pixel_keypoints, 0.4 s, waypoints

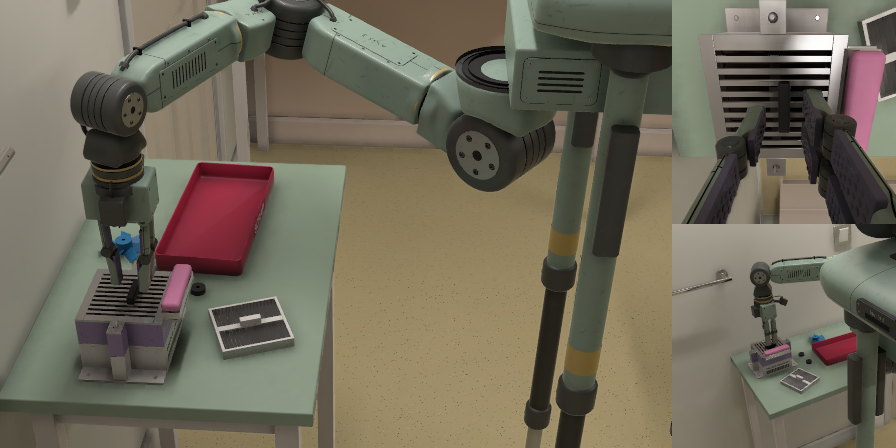R -270 62 1435, 0 84 55, 100 4 -7, 28. Base. Camera 1690, 0 -84 -54

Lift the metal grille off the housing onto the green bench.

R287471508279584507314586507
